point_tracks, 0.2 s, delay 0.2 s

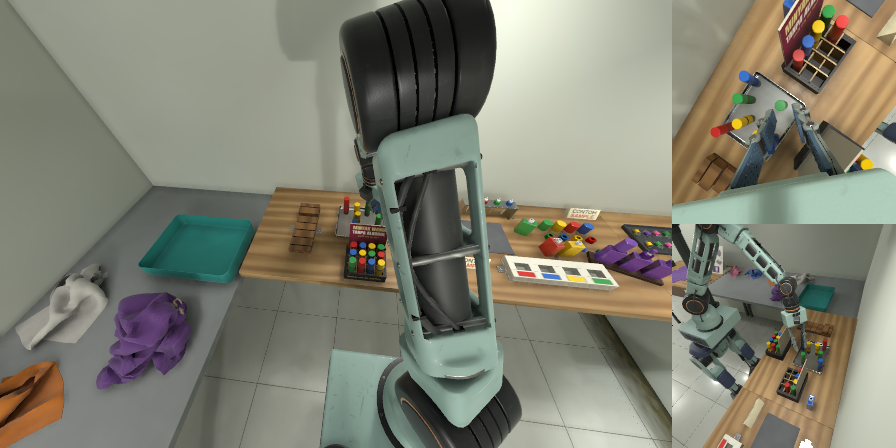R 146 -46 759, 23 46 86, 68 55 -48, 31. Base. Camera 680, 0 -65 -76
0: (375.2, 188.6, 0.656)
1: (372.3, 205.6, 0.771)
2: (383.9, 213.4, 0.747)
base: (0.000, 0.000, 0.000)

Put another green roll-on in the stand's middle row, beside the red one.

0: (372.0, 190.7, 0.669)
1: (369.6, 207.0, 0.784)
2: (380.7, 215.0, 0.760)
